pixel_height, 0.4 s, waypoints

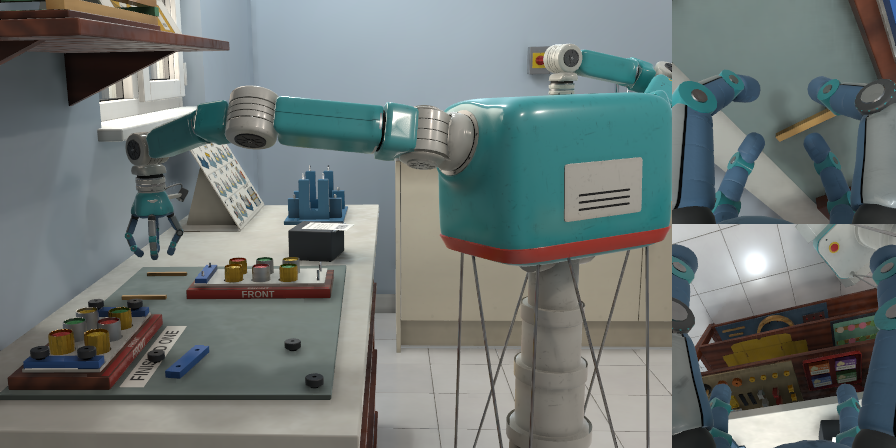R 540 201 1862, 0 100 -1, -89 0 -45, 126, tips 0 -73 123, 72 0 123, 0 72 123, -72 0 123. L -384 364 1553, 0 100 0, 98 0 18, 46, tips 0 30 123, 30 0 123, 0 -30 123, -30 0 123. Base. Camera 457, 0 20 98, 100 2 0

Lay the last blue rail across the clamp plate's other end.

R559147257501500500500 L154249095501500500499t500500500i500500500m500501500r501500501 B423488581
